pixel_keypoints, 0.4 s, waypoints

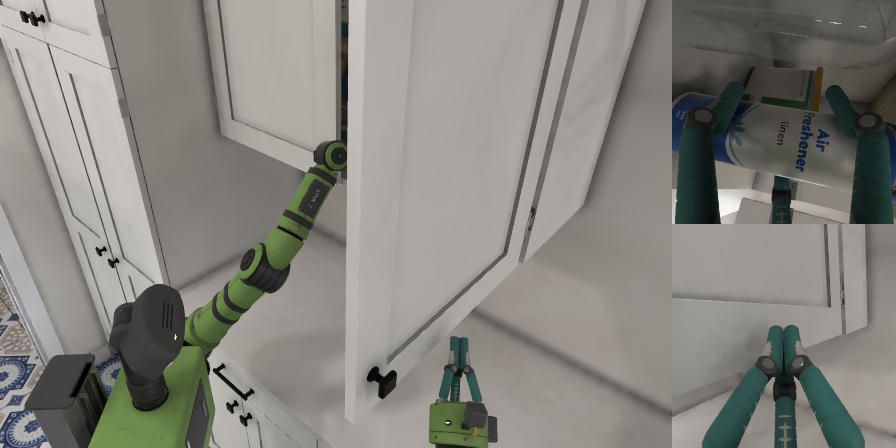R 190 187 780, 11 -90 43, 85 -14 -50, 2. L 201 -150 1166, 91 -2 41, -1 -100 -2, 78. Camera 1089, 0 -84 -55

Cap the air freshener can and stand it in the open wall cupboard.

R620801501616679499627679502 L541401501586367501585442501
